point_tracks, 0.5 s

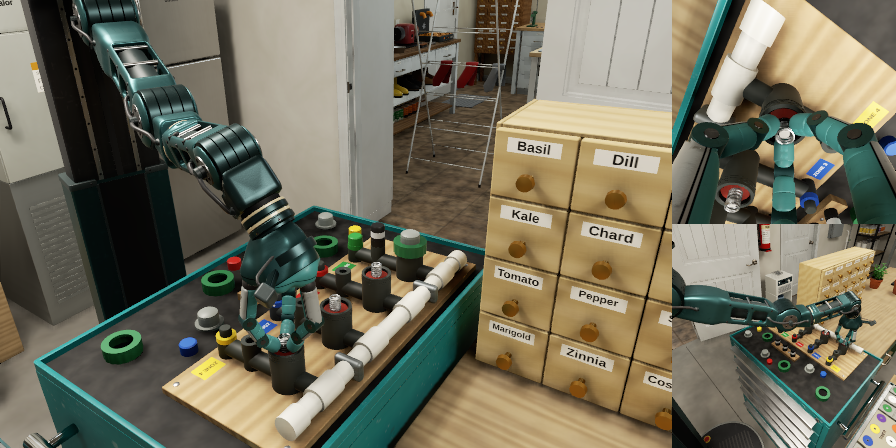R -66 147 701, 1 91 41, -83 -23 51, 12, tips 0 -13 152, 13 7 152, -13 7 152. Base. Camera 504, -4 -90 -42
0: (279.3, 254.7, 0.652)
1: (293.6, 340.9, 0.693)
2: (274.6, 332.7, 0.710)
3: (0.000, -0.013, 0.152)
4: (0.013, 0.007, 0.152)
5: (-0.013, 0.007, 0.152)
base: (0.000, 0.000, 0.000)

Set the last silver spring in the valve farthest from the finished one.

0: (279.2, 254.7, 0.652)
1: (293.8, 341.0, 0.693)
2: (274.4, 332.5, 0.710)
3: (0.000, -0.014, 0.152)
4: (0.014, 0.008, 0.152)
5: (-0.014, 0.007, 0.152)
